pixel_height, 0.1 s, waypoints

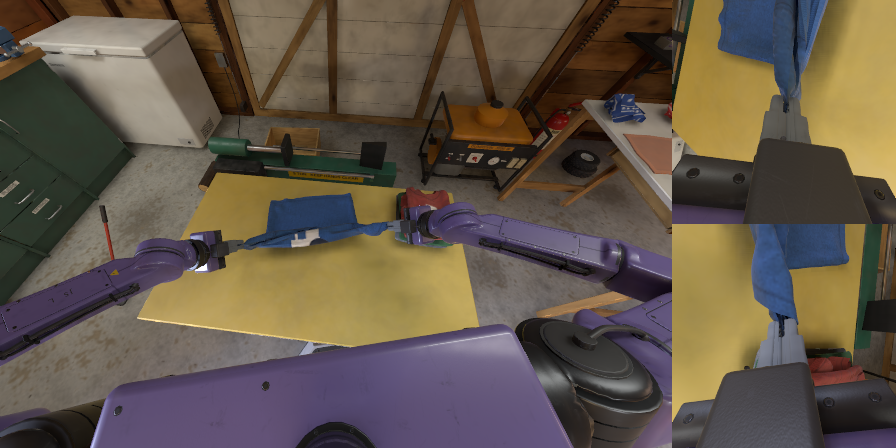R 172 567 349, -43 78 45, -12 -55 83, 3. L -280 569 287, 30 77 56, 12 55 -83, 4. Base. Head -8 58. Camera 684, 0 85 53, 100 0 0

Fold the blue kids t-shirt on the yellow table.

R393235094494500499502 L238254093494501499502 B500500500
